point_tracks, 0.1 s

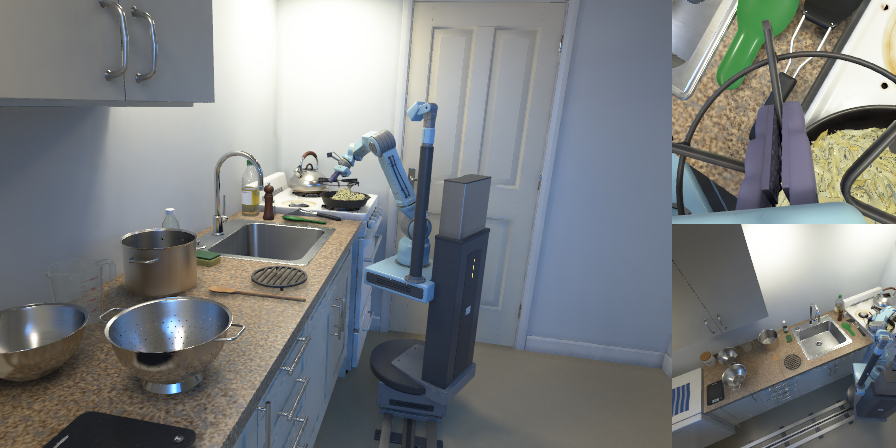R -27 -217 2286, -66 74 -15, -46 -24 85, 3. Base. Camera 558, 4 -97 -25
0: (345.4, 161.7, 2.304)
1: (330.7, 179.6, 2.276)
2: (328.5, 178.8, 2.296)
base: (0.000, 0.000, 0.000)

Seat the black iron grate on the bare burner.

0: (344.6, 161.5, 2.307)
1: (329.7, 179.3, 2.282)
2: (327.9, 178.6, 2.299)
